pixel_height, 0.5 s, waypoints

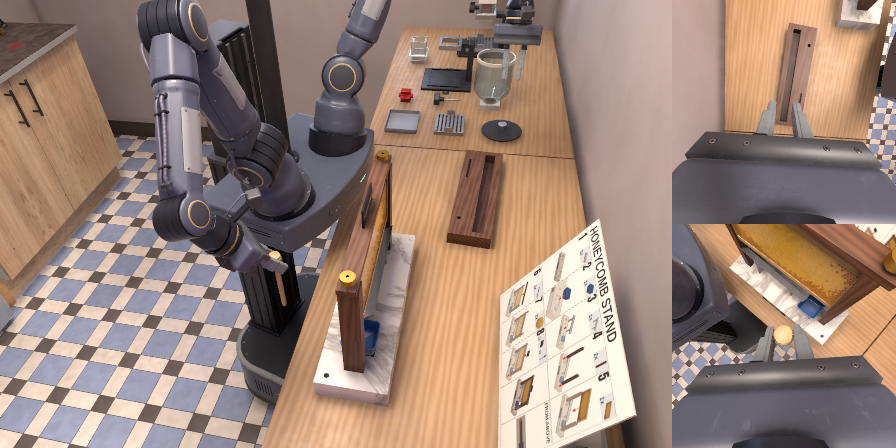R -156 696 689, 51 80 33, 53 1 -85, 25. L 406 642 1264, -9 92 -38, -97 -1 23, 22. Base. Camera 981, -4 66 75, 100 6 0

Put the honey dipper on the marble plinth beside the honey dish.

R307329200498529502490 L511074338500500500500 B500500500
